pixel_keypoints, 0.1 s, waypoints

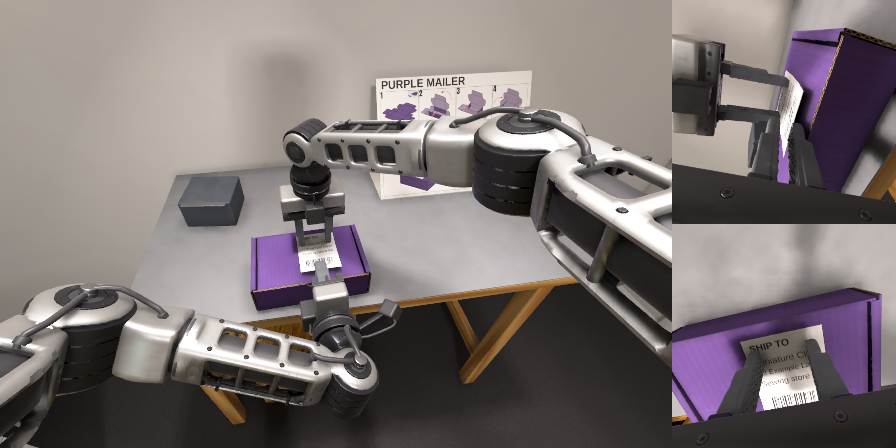R -43 27 609, 0 73 69, 98 -13 14, 42. L -26 85 539, -20 -51 84, 5 85 52, 10. Base. Camera 1295, 0 -73 -69

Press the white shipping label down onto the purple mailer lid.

R476450505464524504493517504 L498659475485586480485567480 B501500500
